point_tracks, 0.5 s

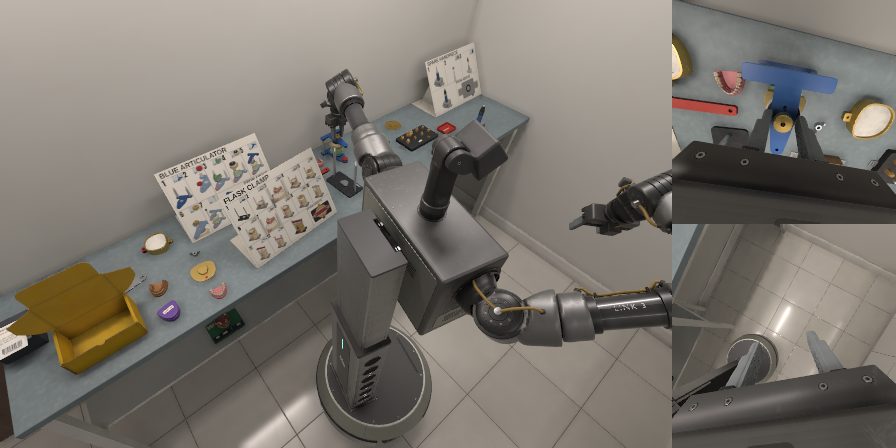R 712 10 976, 8 29 95, 98 14 -12, 62. L 7 -426 1658, 0 65 76, 80 -45 39, 33. Base. Camera 1102, 0 -65 -76
0: (615.5, 213.0, 0.861)
1: (570.4, 224.4, 0.981)
2: (601.2, 228.5, 0.971)
10: (336.6, 112.5, 1.567)
11: (340.9, 132.8, 1.669)
12: (332.0, 136.7, 1.648)
base: (0.000, 0.000, 0.000)

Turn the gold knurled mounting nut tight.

0: (615.5, 213.1, 0.861)
1: (570.4, 224.4, 0.981)
2: (601.3, 228.5, 0.971)
10: (336.5, 112.5, 1.567)
11: (335.1, 131.6, 1.675)
12: (337.8, 138.0, 1.641)
